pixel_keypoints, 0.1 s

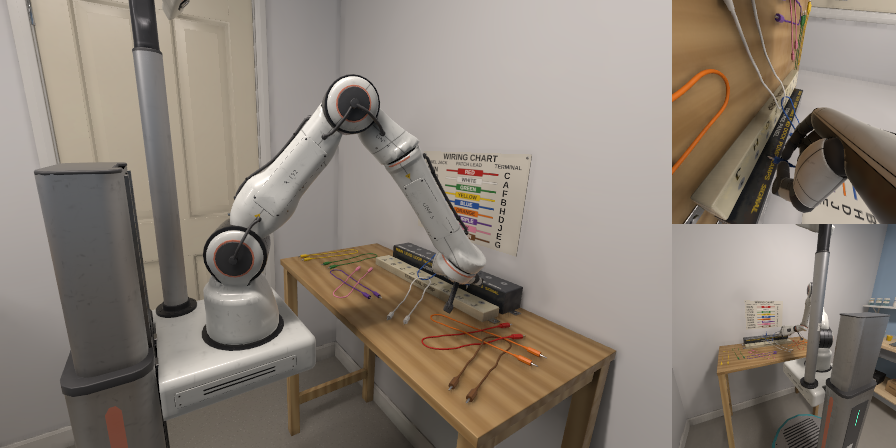R 404 165 976, 77 37 53, -48 -22 85, 0, tips 25 53 154, 26 81 156, 9 64 91, -14 61 81, -31 59 74. Base. Camera 472, 1 -97 -24

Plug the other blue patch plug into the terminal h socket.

R607573502635586502629582502t501503499i500497499m500500500r500500500l501500500 B500500500
